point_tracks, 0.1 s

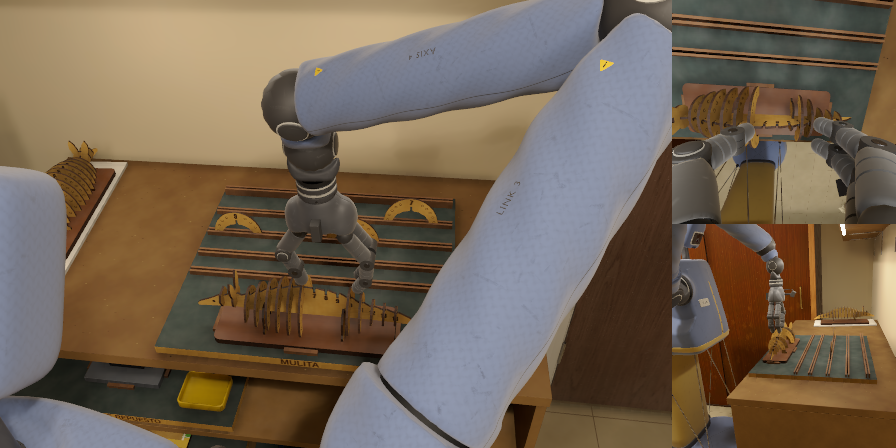R -10 87 1059, 10 76 65, 98 2 -17, 76, tips 0 -50 177, 15 48 178, -15 48 178. Base. Camera 905, -4 -76 -65
0: (321.0, 220.3, 0.981)
1: (300.9, 273.7, 1.067)
2: (357.4, 275.8, 1.050)
3: (0.000, -0.050, 0.177)
4: (0.015, 0.048, 0.178)
5: (-0.015, 0.048, 0.178)
base: (0.000, 0.000, 0.000)

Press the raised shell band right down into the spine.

0: (319.7, 218.9, 0.980)
1: (301.0, 273.4, 1.065)
2: (358.3, 274.6, 1.047)
3: (0.000, -0.052, 0.177)
